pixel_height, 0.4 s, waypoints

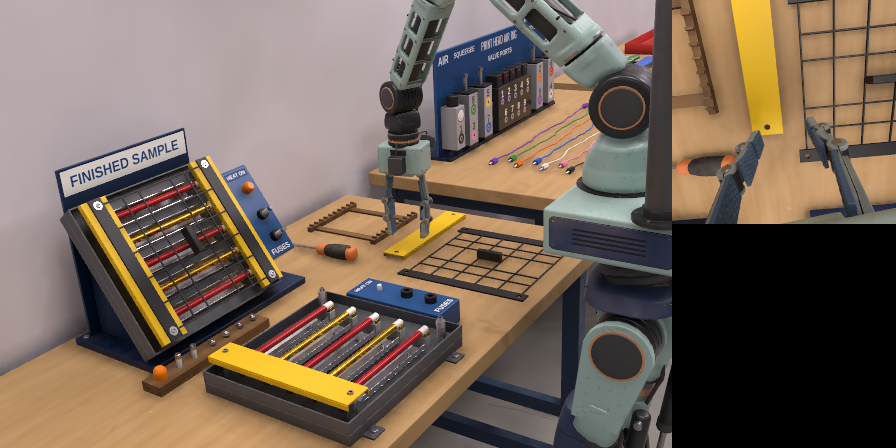R 100 641 1634, 0 100 -1, 89 0 -45, 62. Base. Camera 714, -3 36 93, 100 8 0

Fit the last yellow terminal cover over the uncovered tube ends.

R419215059501520500500 B500500500
